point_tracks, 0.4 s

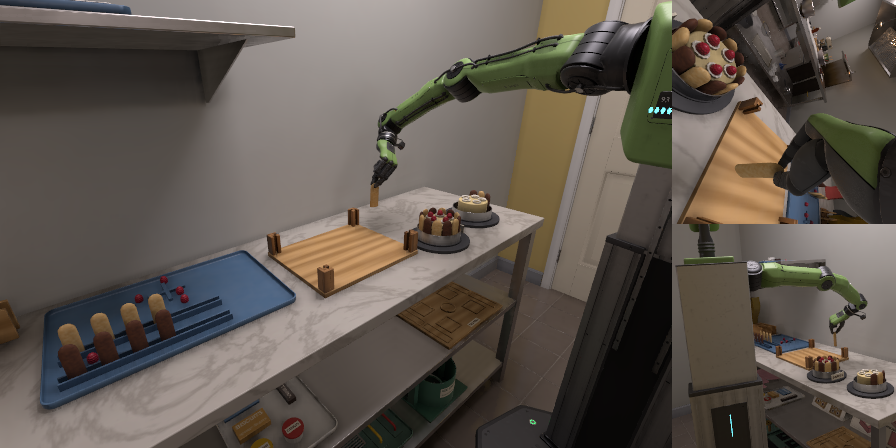R 128 -133 1117, -52 84 17, 31 37 -88, 0, tips 15 36 124, 16 57 125, 7 45 63, -10 43 56. Base. Camera 1323, -3 -92 -39
0: (394.6, 149.9, 1.097)
1: (373.1, 181.3, 1.126)
2: (375.6, 182.9, 1.108)
3: (0.015, 0.036, 0.124)
4: (0.016, 0.057, 0.125)
5: (0.007, 0.045, 0.063)
6: (-0.010, 0.043, 0.056)
base: (0.000, 0.000, 0.000)

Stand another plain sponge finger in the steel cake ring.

0: (394.5, 149.9, 1.096)
1: (373.0, 181.2, 1.125)
2: (375.5, 182.8, 1.107)
3: (0.017, 0.045, 0.122)
4: (0.018, 0.048, 0.122)
5: (0.007, 0.045, 0.062)
6: (-0.010, 0.042, 0.056)
base: (-0.113, 0.005, -0.088)
